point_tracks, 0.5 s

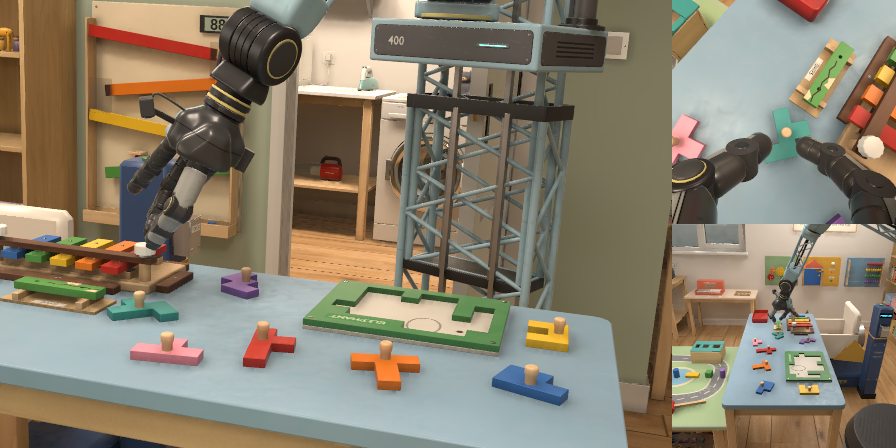R -240 4 1150, -51 85 12, -27 -29 92, 22, tips 0 -24 176, 30 124 158, 0 22 178, -30 124 158. Camera 388, 6 -98 -21
0: (200.2, 149.0, 1.135)
1: (157.3, 230.7, 1.130)
2: (154.7, 221.4, 1.169)
3: (0.000, -0.024, 0.176)
4: (0.030, 0.124, 0.158)
5: (0.000, 0.022, 0.178)
6: (-0.030, 0.124, 0.158)

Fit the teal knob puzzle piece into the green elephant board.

0: (181.5, 153.5, 1.101)
1: (138.4, 230.6, 1.133)
2: (156.5, 222.1, 1.171)
4: (0.030, 0.126, 0.157)
6: (-0.030, 0.126, 0.157)
